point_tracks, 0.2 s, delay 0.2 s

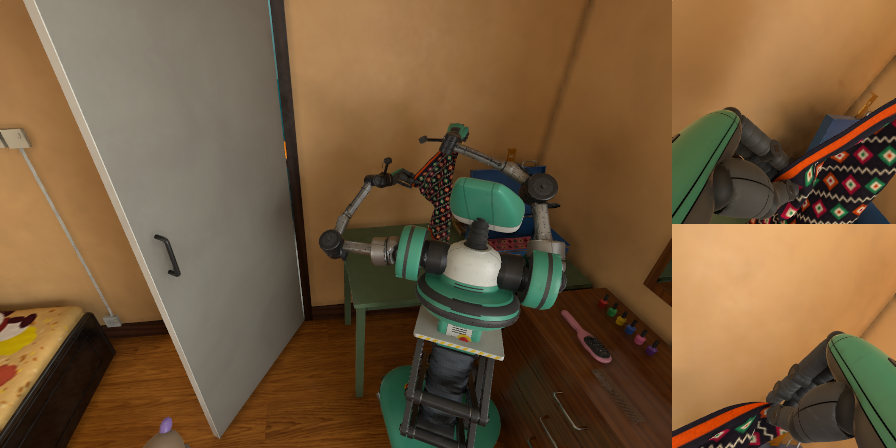R 489 -343 1412, 36 24 90, 26 -95 14, 0, tips 15 39 125, 22 51 126, 4 49 126, -12 47 122, -28 49 109. L 363 -194 1529, 94 34 4, -18 61 -77, 0, tips 14 -41 125, 24 -48 125, 4 -50 126, -13 -47 122, -28 -49 109. Base. Camera 1080, -3 -84 -54
0: (451.2, 125.9, 1.304)
1: (452.3, 142.4, 1.410)
2: (453.3, 138.0, 1.413)
3: (0.015, 0.039, 0.125)
4: (0.022, 0.051, 0.126)
5: (0.004, 0.049, 0.126)
6: (-0.012, 0.047, 0.122)
7: (-0.028, 0.049, 0.109)
10: (391.0, 170.6, 1.524)
11: (415.9, 180.9, 1.521)
12: (415.9, 178.7, 1.537)
13: (0.014, -0.041, 0.125)
14: (0.024, -0.048, 0.125)
15: (0.004, -0.050, 0.126)
16: (-0.013, -0.047, 0.122)
17: (-0.028, -0.049, 0.109)
base: (0.000, 0.000, 0.000)

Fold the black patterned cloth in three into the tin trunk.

0: (451.2, 125.6, 1.304)
1: (452.3, 142.2, 1.410)
2: (453.3, 137.7, 1.413)
3: (0.018, 0.066, 0.114)
4: (0.020, 0.037, 0.120)
5: (0.005, 0.040, 0.122)
10: (391.1, 170.3, 1.523)
11: (416.1, 180.7, 1.520)
12: (416.1, 178.5, 1.536)
13: (0.018, -0.065, 0.114)
14: (0.019, -0.035, 0.119)
15: (0.005, -0.040, 0.121)
17: (-0.027, -0.050, 0.109)
